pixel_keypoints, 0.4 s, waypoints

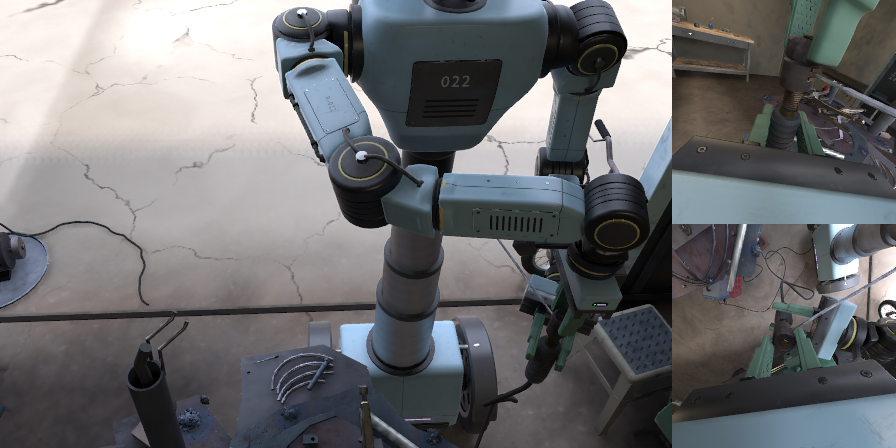R 321 130 838, 0 69 73, 2 -73 69, 31. L 315 199 894, -42 73 -53, -91 -32 28, 32. Camera 989, 0 -68 -73

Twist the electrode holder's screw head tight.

R752554499731665493720607505 L724600500701691495714699505
